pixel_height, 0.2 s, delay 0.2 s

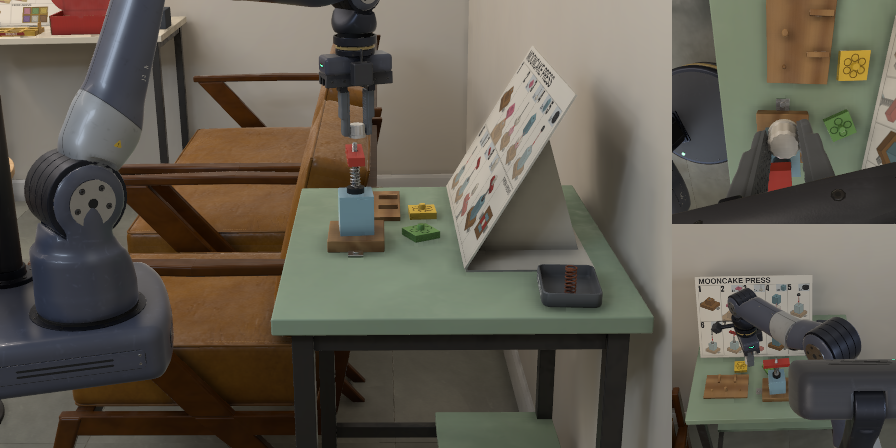R 24 397 1632, 0 100 0, 96 0 27, 26. Camera 566, -1 33 95, 100 2 0

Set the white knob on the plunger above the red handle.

R354120191500406500495
